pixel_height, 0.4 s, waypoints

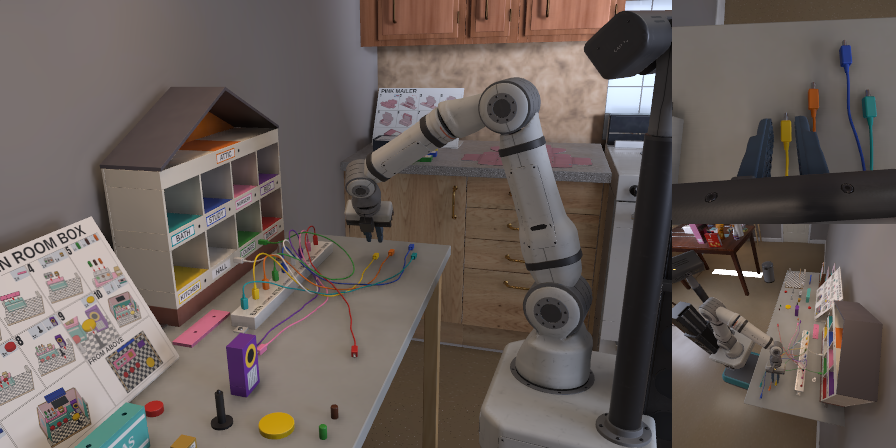R 83 499 1430, 16 82 55, 96 0 -28, 19. Base. Camera 562, -1 31 95, 100 3 0

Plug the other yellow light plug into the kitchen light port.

R374252019500506500500
